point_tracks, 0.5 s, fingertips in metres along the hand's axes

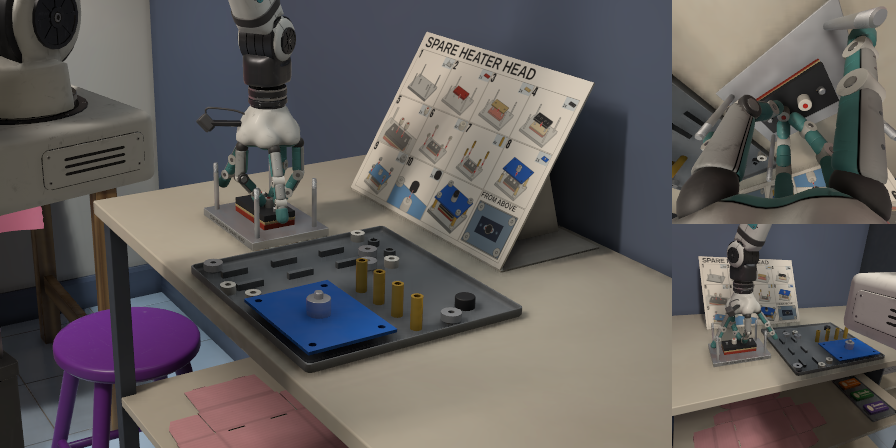R -105 -44 1770, -1 93 36, 85 -18 50, 12, tips 0 -15 146, 97 -31 142, 8 11 147, -8 11 146, -98 -32 141. Base. Camera 645, 1 -93 -36
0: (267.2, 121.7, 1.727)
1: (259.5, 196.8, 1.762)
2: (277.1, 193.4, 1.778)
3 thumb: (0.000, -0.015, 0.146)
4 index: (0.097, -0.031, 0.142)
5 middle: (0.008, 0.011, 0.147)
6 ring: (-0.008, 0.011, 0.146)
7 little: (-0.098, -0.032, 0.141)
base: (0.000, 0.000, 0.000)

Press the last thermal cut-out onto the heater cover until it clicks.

0: (266.8, 121.5, 1.727)
1: (255.9, 197.3, 1.759)
2: (280.0, 192.6, 1.781)
3 thumb: (0.000, -0.021, 0.145)
4 index: (0.102, -0.033, 0.139)
5 middle: (0.013, 0.017, 0.146)
6 ring: (-0.012, 0.017, 0.145)
7 little: (-0.102, -0.034, 0.138)
